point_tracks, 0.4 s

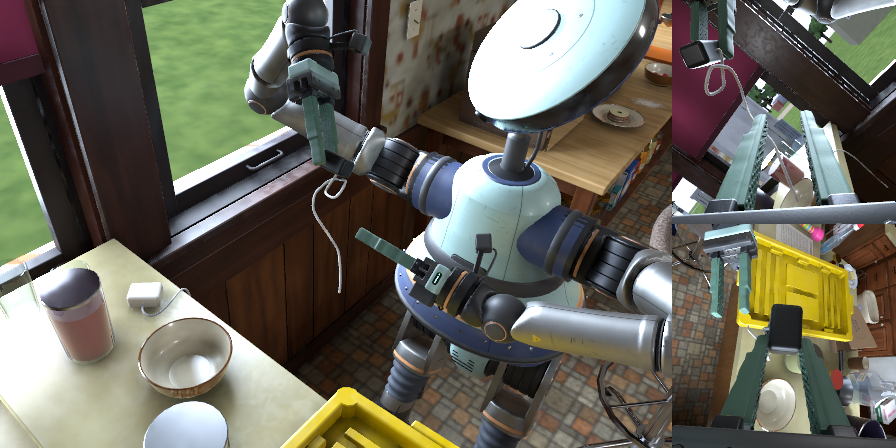R -14 -95 816, 14 98 -17, -51 -7 -86, 29. L 50 22 863, -80 -48 35, 30 19 94, 32. Camera 792, 3 -79 -61
0: (313.8, 80.3, 0.836)
1: (333.7, 160.4, 0.837)
2: (315.9, 154.6, 0.795)
10: (435.3, 277.7, 0.821)
11: (371.4, 240.3, 0.887)
12: (363.2, 234.7, 0.839)

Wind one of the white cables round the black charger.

0: (313.9, 80.3, 0.836)
1: (328.7, 158.7, 0.824)
2: (321.4, 156.3, 0.807)
10: (439.8, 275.7, 0.820)
11: (374.3, 240.4, 0.886)
12: (359.2, 253.9, 0.845)
